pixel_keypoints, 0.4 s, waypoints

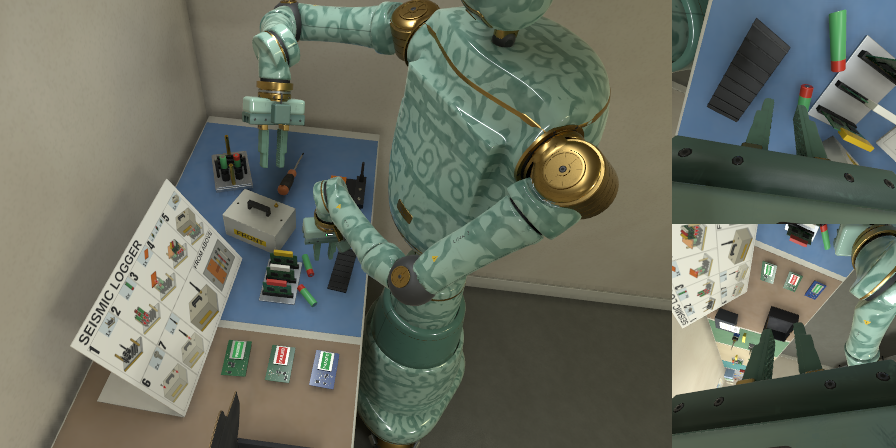R -127 -125 960, -8 95 29, 88 -8 48, 23. L -31 77 1222, -11 66 74, -98 7 -20, 24. Base. Camera 1040, 5 -66 -75

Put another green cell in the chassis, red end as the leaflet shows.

R438312500 L481499506468548504485544507 B500500500
